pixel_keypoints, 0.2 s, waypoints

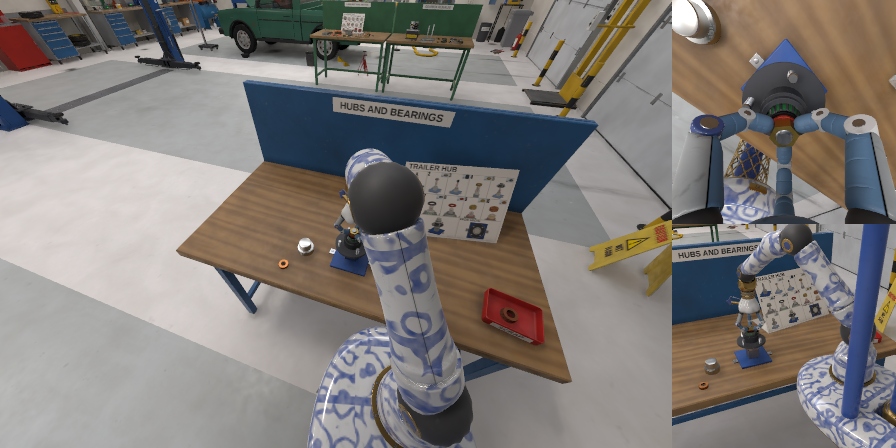R 63 34 788, 0 67 75, 100 3 -2, 26, tips 0 -21 133, 18 10 133, -18 11 133. Base. Camera 760, 0 -67 -75

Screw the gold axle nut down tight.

R520477499513513499521513499t500505498i493496496m507496496 B500500500
